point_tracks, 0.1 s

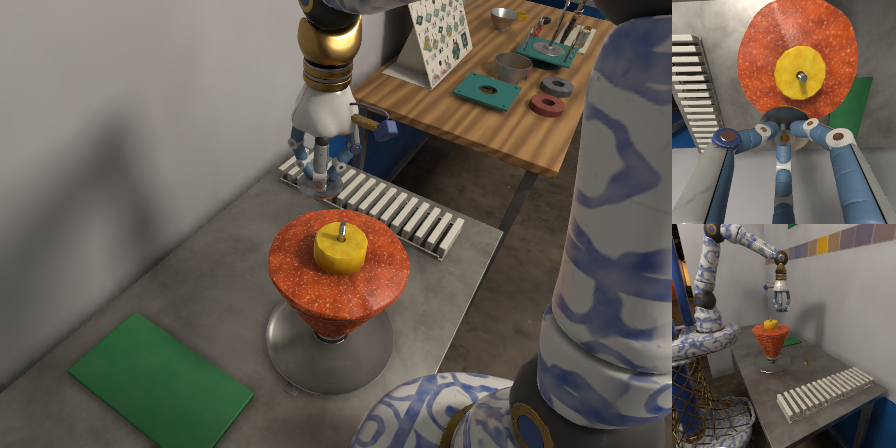R -21 -71 642, -7 71 71, -90 27 -35, 16, tips 0 -15 146, 14 8 146, -15 8 146. Base. Camera 767, 7 -70 -71
0: (325.0, 101.5, 0.557)
1: (331.9, 172.2, 0.648)
2: (309.5, 177.8, 0.635)
3: (0.000, -0.015, 0.146)
4: (0.014, 0.008, 0.146)
5: (-0.015, 0.008, 0.146)
base: (0.000, 0.000, 0.000)

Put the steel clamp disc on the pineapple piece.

0: (326.7, 102.6, 0.556)
1: (328.9, 174.5, 0.644)
2: (315.6, 177.8, 0.636)
3: (0.000, 0.004, 0.135)
4: (-0.010, -0.004, 0.130)
5: (0.010, -0.006, 0.129)
